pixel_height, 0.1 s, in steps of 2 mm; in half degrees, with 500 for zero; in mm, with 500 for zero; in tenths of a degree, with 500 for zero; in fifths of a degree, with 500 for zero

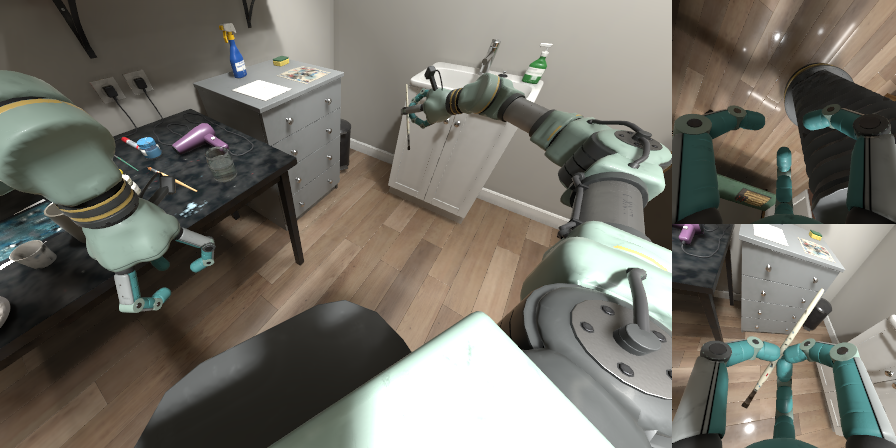R 223 316 751, -53 45 72, 84 15 52, 4, tips 0 -13 132, 7 4 132, -7 5 132. L -252 337 187, 0 100 0, 89 0 46, 46, tips 0 31 133, 27 -15 133, -27 -15 132. Base. Head -28 48. Camera 1277, 0 75 67, 100 0 0

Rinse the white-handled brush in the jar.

R413097500510496495496t500503498i496498497m504497497 L176276470500500500499t500500500i499500500m501500500 B500500500 E500500
